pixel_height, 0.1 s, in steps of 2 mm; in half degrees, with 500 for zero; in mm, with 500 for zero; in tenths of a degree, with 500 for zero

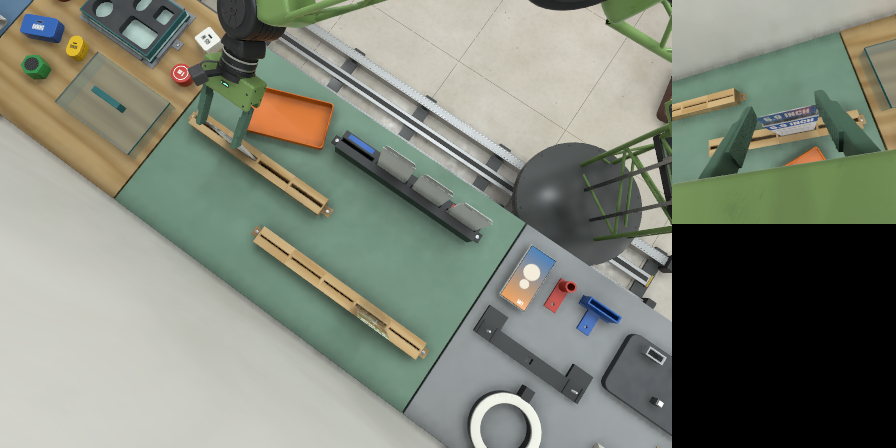R -238 743 290, -42 69 -59, -81 0 58, 77. Base. Camera 1722, 0 99 13, 100 0 0

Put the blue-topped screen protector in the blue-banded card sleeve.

R217130489500500500517 B500500500
